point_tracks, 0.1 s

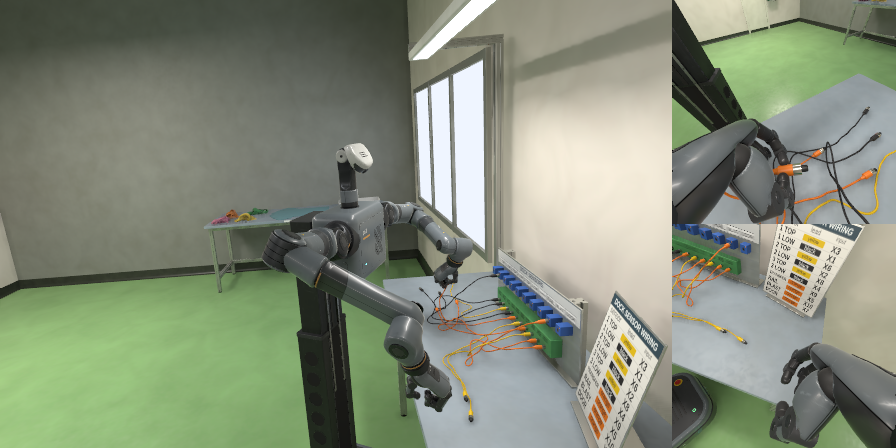R 214 428 1017, -18 84 52, 97 24 -5, 12, tips 18 26 107, 26 66 109, 6 44 75, -13 40 67. L 478 257 1781, 42 73 53, 91 -32 -27, 1, tips 16 -33 107, 25 -56 109, 6 -45 64, -14 -43 56. Base. Camera 849, -9 -97 -22
0: (438.5, 366.8, 0.955)
1: (416.8, 397.8, 1.018)
2: (429.8, 401.2, 1.016)
3: (0.018, 0.026, 0.107)
4: (0.026, 0.066, 0.109)
5: (0.006, 0.044, 0.075)
6: (-0.013, 0.040, 0.067)
10: (439.2, 264.2, 1.718)
11: (449.8, 282.7, 1.779)
12: (445.0, 284.1, 1.784)
13: (0.016, -0.033, 0.107)
14: (0.025, -0.056, 0.109)
15: (0.006, -0.045, 0.064)
16: (-0.014, -0.043, 0.056)
base: (0.000, 0.000, 0.000)

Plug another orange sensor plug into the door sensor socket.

0: (439.0, 367.4, 0.955)
1: (417.1, 398.3, 1.017)
2: (430.3, 401.7, 1.016)
4: (0.026, 0.067, 0.109)
5: (0.006, 0.044, 0.074)
6: (-0.013, 0.040, 0.068)
10: (439.4, 264.2, 1.717)
11: (449.9, 282.8, 1.778)
12: (445.3, 284.2, 1.783)
13: (0.019, -0.038, 0.105)
14: (0.025, -0.051, 0.106)
